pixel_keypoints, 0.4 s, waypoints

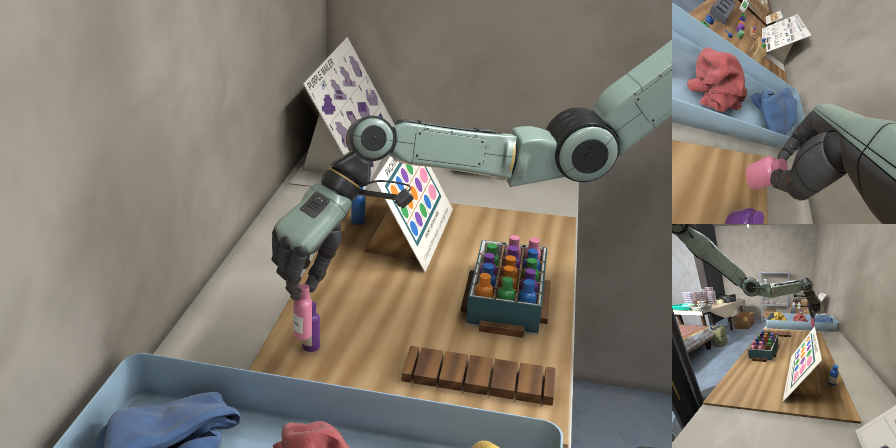R -54 102 1392, -17 85 51, -68 27 -68, 5, tips 20 38 148, 21 72 149, 8 53 79, -13 49 71. Base. Camera 908, 0 -89 -46

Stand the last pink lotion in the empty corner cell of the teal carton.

R507443510500535509491540513t501512497i502490497m500500497r500501498 B500500500
